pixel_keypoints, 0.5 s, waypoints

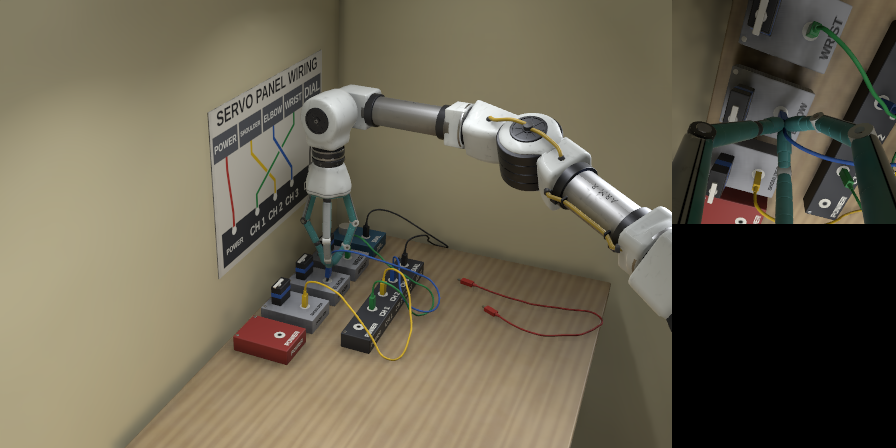R -13 70 1513, 0 89 45, 83 25 -51, 1, tips 0 -7 199, 6 4 199, -6 4 199. Base. Camera 1587, 1 -89 -46

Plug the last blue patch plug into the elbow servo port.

R492471501489554500495557502t500512495i489493495m509490495 B500500500
